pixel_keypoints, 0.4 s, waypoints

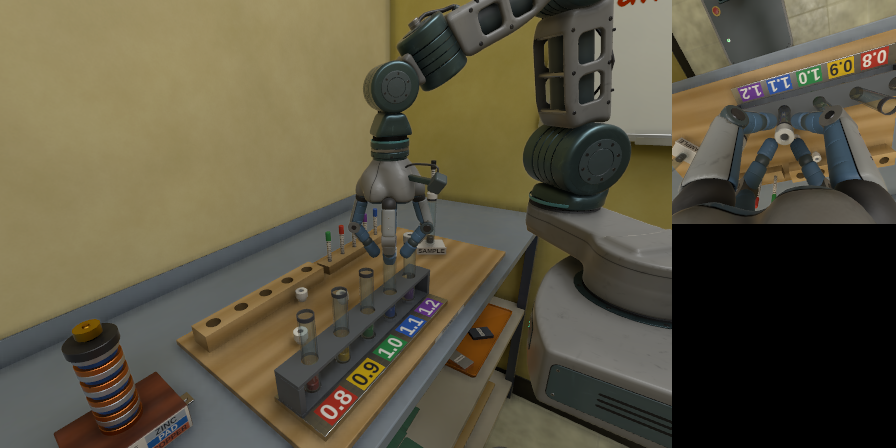R 94 43 592, 6 93 36, -98 -1 19, 33, tips 0 -26 157, 26 0 157, 0 26 157, -26 0 157. Base. Camera 424, -6 -93 -36

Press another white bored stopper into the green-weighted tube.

R544407496562510495528508497t500499501i502500501m500501500r499500500 B500500500
